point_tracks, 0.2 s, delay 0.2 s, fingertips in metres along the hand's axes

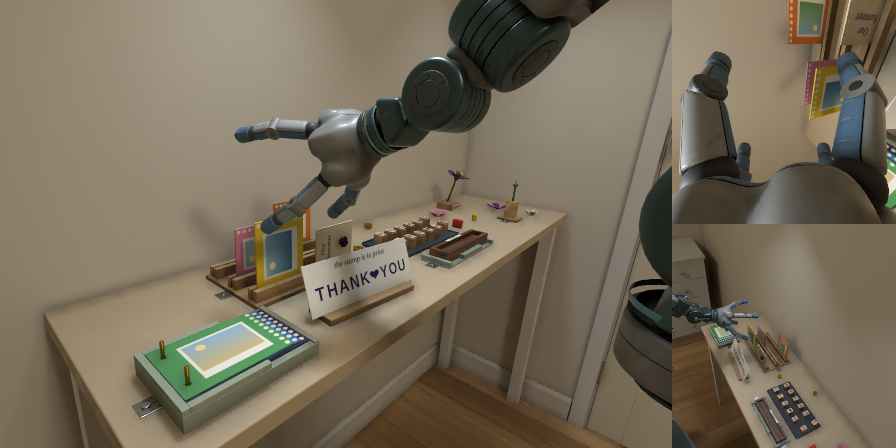R -63 -73 569, -68 22 70, -29 80 -53, 160, tips 0 -93 158, 93 0 158, 0 93 157, -94 0 158. Base. Camera 1106, 4 -96 -29
0: (348.9, 146.3, 0.484)
1: (312.2, 134.6, 0.616)
2: (270.8, 222.2, 0.521)
3 thumb: (0.000, -0.093, 0.158)
4 index: (0.093, 0.000, 0.158)
5 middle: (0.000, 0.093, 0.157)
6 ring: (-0.094, 0.000, 0.158)
base: (0.000, 0.000, 0.000)

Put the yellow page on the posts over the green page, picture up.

0: (345.1, 153.1, 0.492)
1: (308.9, 138.3, 0.622)
2: (268.2, 226.8, 0.530)
4 index: (0.093, 0.000, 0.157)
6 ring: (-0.093, 0.000, 0.158)
